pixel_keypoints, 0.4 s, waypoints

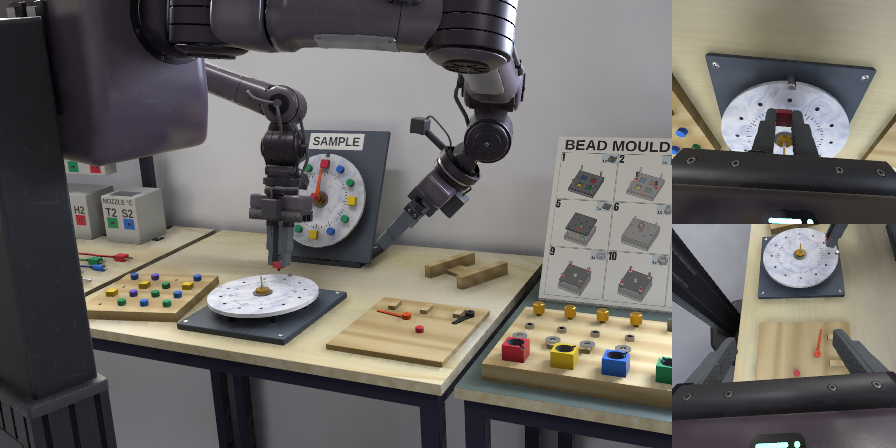R 99 8 1349, -59 66 47, 40 -28 88, 110. L -105 66 1604, -4 100 8, 88 7 -47, 17. Base. Camera 571, -7 -96 -27

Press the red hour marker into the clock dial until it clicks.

R610428500 L450462501453558504443557499 B500500500
